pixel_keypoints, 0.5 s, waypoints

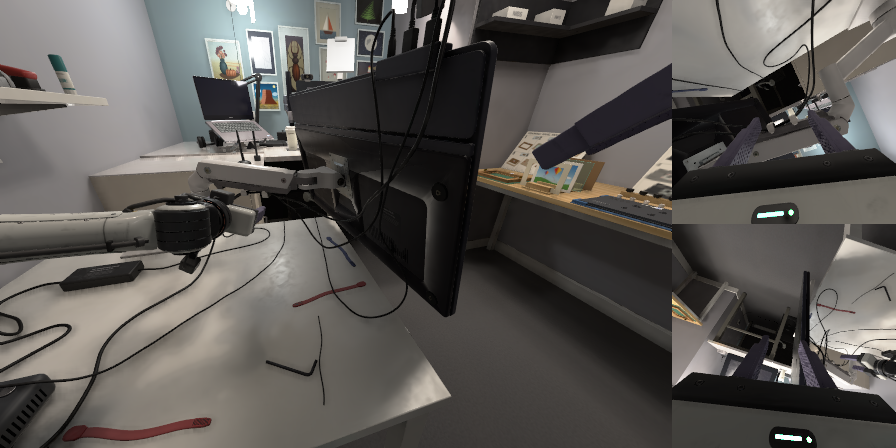R 251 -82 235, -12 27 95, -93 30 -20, 56. L -235 -44 559, -11 -19 98, -96 -24 -15, 88. Base. Head 7 26. Camera 400, 0 -90 -44

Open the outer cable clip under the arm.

R914182500 L385480509388465521431470494 B500500500
